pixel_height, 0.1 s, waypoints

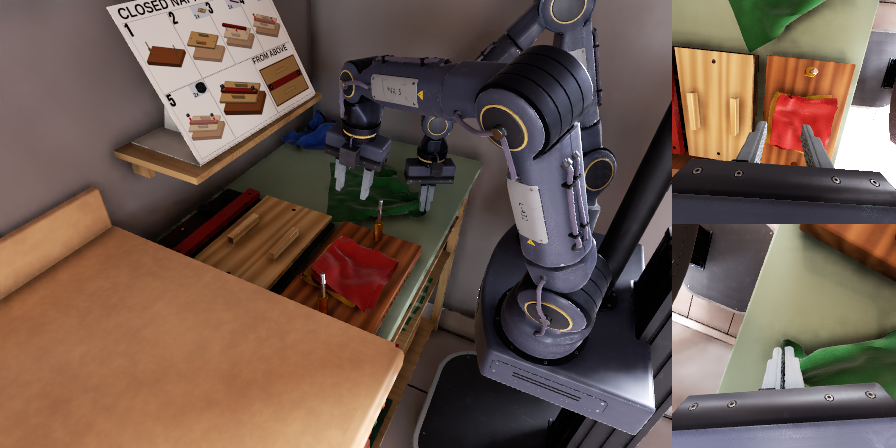R 230 642 911, 0 100 -7, -100 0 -3, 2. L 38 479 738, -6 99 9, 89 10 -45, 43. Base. Camera 680, 1 61 79, 100 -1 0

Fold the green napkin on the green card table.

R430208036501495498498 L351187201500500500500 B500500500
